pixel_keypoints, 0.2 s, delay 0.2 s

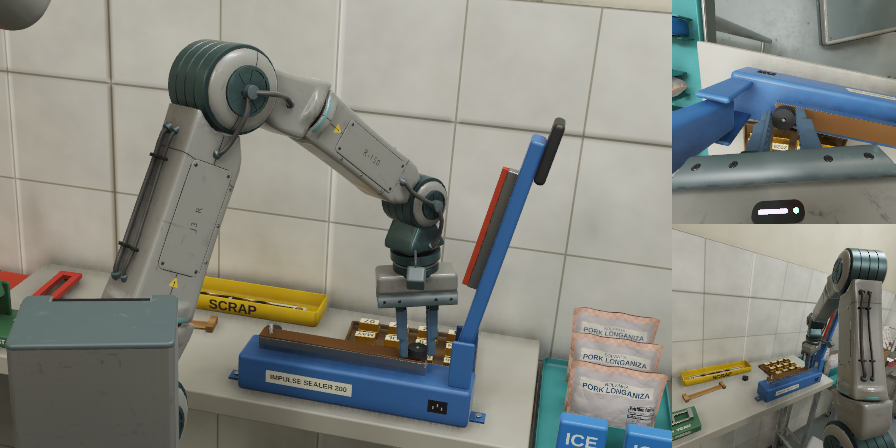R 117 176 1384, 5 94 34, -100 5 0, 28. Base. Camera 1602, 5 -93 -36

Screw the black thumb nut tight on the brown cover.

R577565500586680499572680500 B500500500
